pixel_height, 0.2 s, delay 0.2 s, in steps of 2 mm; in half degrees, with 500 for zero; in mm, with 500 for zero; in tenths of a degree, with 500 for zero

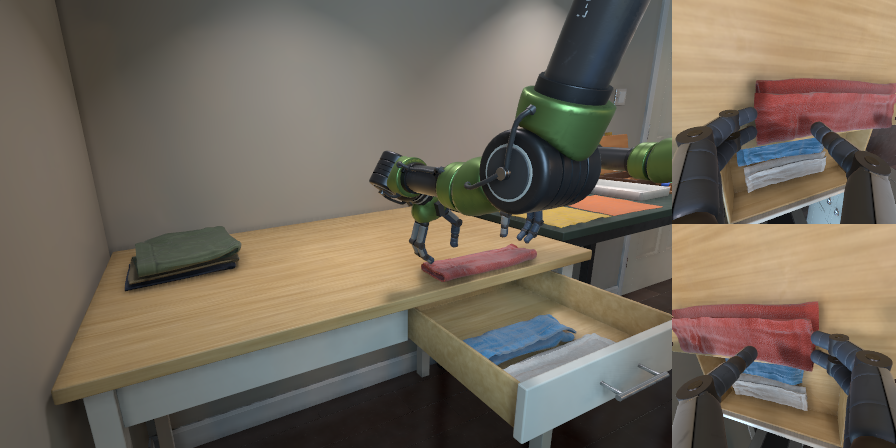R 449 299 930, -31 95 -7, 87 31 39, 59, tips 0 -38 145, 12 37 147, -12 37 147. L 232 298 839, 26 95 17, 89 -31 33, 59, tips 0 39 146, 12 -37 147, -12 -37 147. Base. Camera 1184, -1 26 97, 100 5 0

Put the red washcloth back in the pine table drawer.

R508239436507502468501t500500500i500500500m500500500 L447252436482497528501t500500500i500500500m500500500 B500500500
